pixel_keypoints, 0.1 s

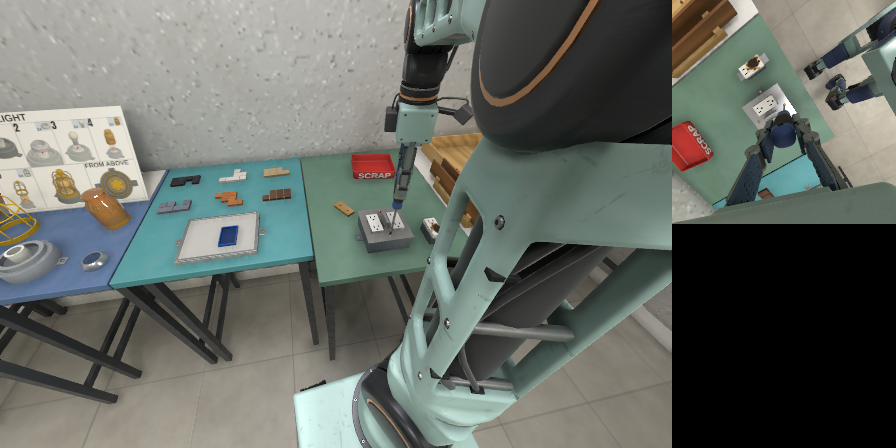R 147 -88 546, 4 70 72, -15 71 -69, 31. Base. Camera 549, 0 -70 -71

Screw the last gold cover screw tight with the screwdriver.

R573364508565438483561445526
